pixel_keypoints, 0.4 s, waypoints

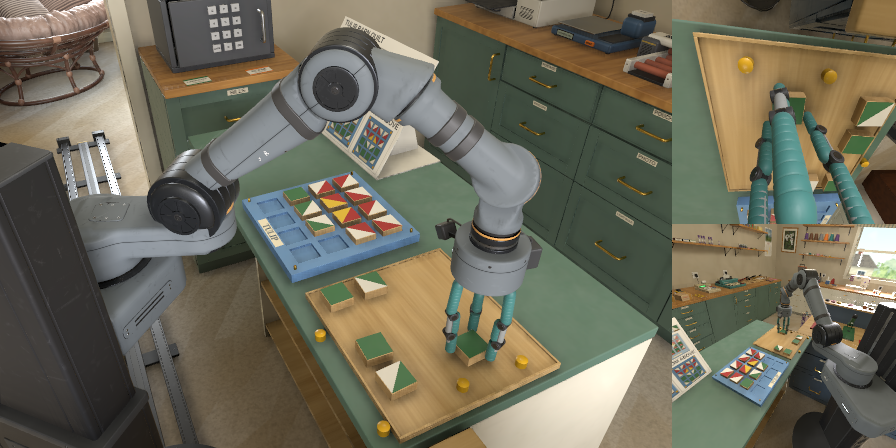R 212 180 840, 0 81 59, -26 57 -78, 54. Base. Camera 671, 0 -81 -58

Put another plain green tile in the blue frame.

R636547494626616491623659499 B500500500
